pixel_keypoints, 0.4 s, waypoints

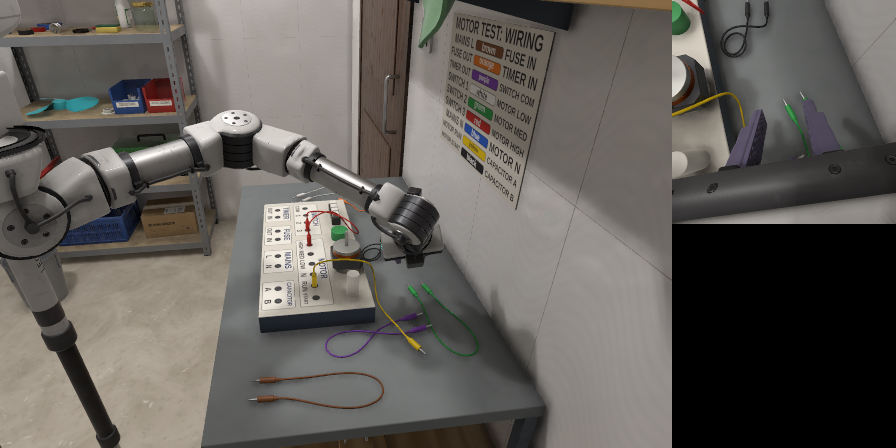R 156 68 910, 13 33 93, 98 -16 -8, 40. Base. Camera 636, -1 -87 -50

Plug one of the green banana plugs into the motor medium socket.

R589580516566578521594578523
